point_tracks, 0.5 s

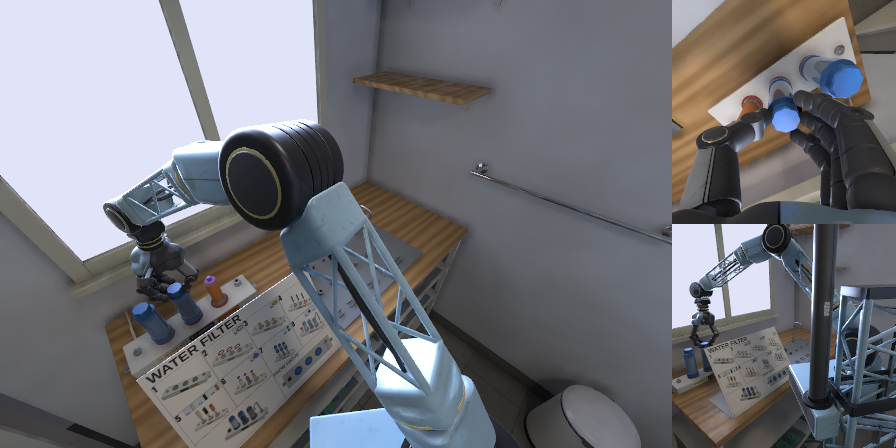R -470 184 741, -8 78 63, -98 5 -18, 34, tips 0 -28 176, 30 20 176, 0 30 179, -30 20 176. Base. Camera 1636, 0 -77 -64
0: (159.3, 257.7, 0.666)
1: (184.0, 285.3, 0.746)
2: (163.5, 287.0, 0.736)
3: (0.000, -0.028, 0.176)
4: (0.030, 0.020, 0.176)
5: (0.000, 0.030, 0.179)
6: (-0.030, 0.020, 0.176)
base: (0.000, 0.000, 0.000)

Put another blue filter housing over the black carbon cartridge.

0: (155.5, 261.1, 0.657)
1: (175.8, 291.2, 0.730)
2: (169.5, 283.1, 0.747)
3: (0.000, -0.019, 0.173)
4: (0.030, 0.020, 0.177)
5: (0.000, 0.014, 0.174)
